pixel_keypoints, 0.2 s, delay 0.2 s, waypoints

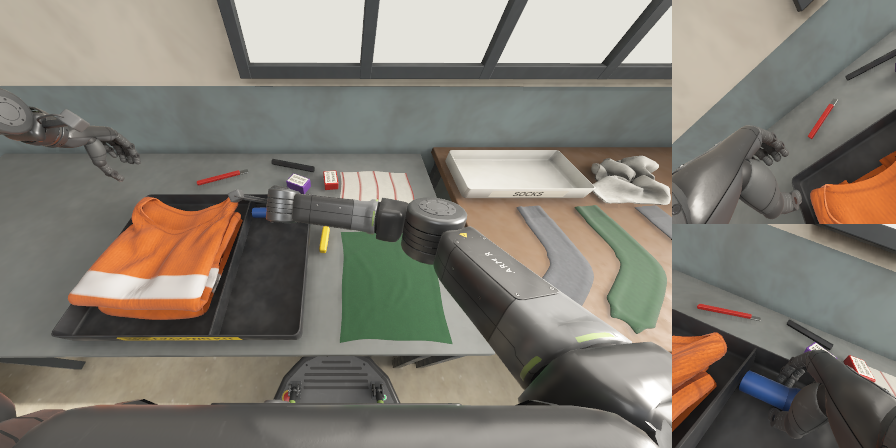R -194 -38 696, -33 48 81, 0 -86 51, 35, tips 16 21 125, 24 72 125, 7 71 125, -10 43 56, -22 42 52. L -529 -143 565, 0 60 80, 0 80 -60, 50, tips 15 -14 124, 21 -79 126, 4 -80 125, -12 -80 121, -28 -82 109. Base. Head 0 50. Camera 561, 0 -60 -80

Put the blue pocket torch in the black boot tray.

R442445500436493497438467503t500495500i500505500m500505500r500497504l501498505 L248346500t500499501i500500500m500500500r500500500l500500500 B500500500
